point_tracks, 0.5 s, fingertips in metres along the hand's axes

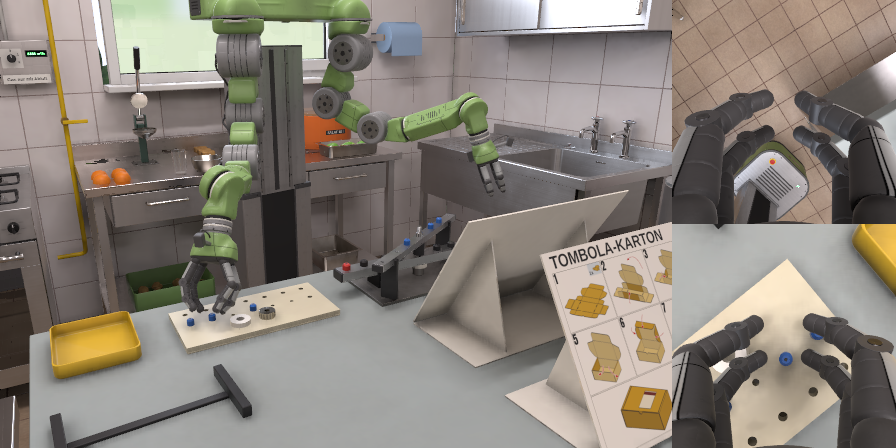R -260 167 1123, -7 98 -20, -99 -4 17, 33, tips 18 -25 146, 18 24 147, -18 24 147, -18 -24 147. L 480 -107 1661, 35 90 25, -8 30 -95, 17, tips 18 16 146, 18 -17 147, -18 -16 147, -18 17 147. Base. Camera 554, -1 -95 -31
0: (214.1, 247.0, 1.147)
1: (219.7, 305.8, 1.118)
2: (195.0, 304.2, 1.127)
3 thumb: (0.018, -0.025, 0.146)
4 index: (0.018, 0.024, 0.147)
5 middle: (-0.018, 0.024, 0.147)
6 ring: (-0.018, -0.024, 0.147)
10: (482.9, 150.3, 1.631)
11: (495.4, 189.0, 1.644)
12: (493.0, 186.0, 1.679)
13 thumb: (0.018, 0.016, 0.146)
14 index: (0.018, -0.017, 0.147)
15 middle: (-0.018, -0.016, 0.147)
16 ring: (-0.018, 0.017, 0.147)
base: (0.000, 0.000, 0.000)

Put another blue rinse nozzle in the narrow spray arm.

0: (214.7, 252.4, 1.154)
1: (216.3, 310.7, 1.126)
2: (199.6, 309.6, 1.133)
3 thumb: (0.018, -0.015, 0.146)
4 index: (0.018, 0.016, 0.147)
5 middle: (-0.018, 0.015, 0.147)
6 ring: (-0.018, -0.016, 0.147)
10: (482.8, 150.3, 1.631)
11: (495.3, 189.0, 1.644)
12: (493.0, 186.0, 1.679)
15 middle: (-0.018, -0.017, 0.147)
